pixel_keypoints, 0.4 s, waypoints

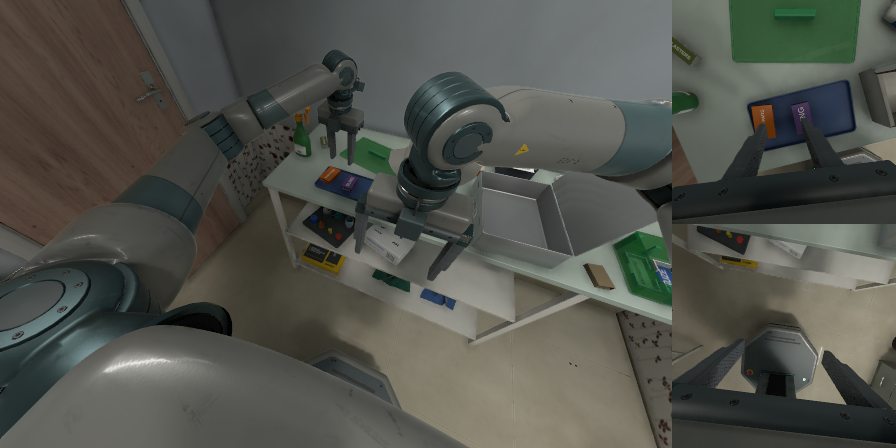R 110 64 419, 0 62 78, 91 32 -25, 128. L 20 -225 756, 5 57 82, 85 41 -33, 56. Base. Camera 1268, 0 -62 -78

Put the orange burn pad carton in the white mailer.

R574487500520529500598571500 L490358557502411548483399548 B500500500
